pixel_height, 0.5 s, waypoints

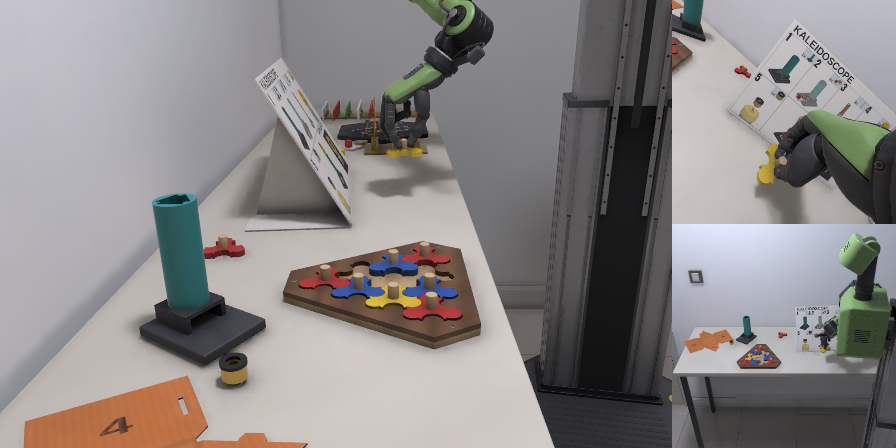R 115 234 1055, -3 100 6, -100 -3 -2, 6, tips 15 36 124, 24 58 125, 7 56 125, -10 42 57. Base. Camera 344, -1 35 94, 100 4 0

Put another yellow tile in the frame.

R404139110500500500494t501507498i499497498m500498499r500499500 B509500529
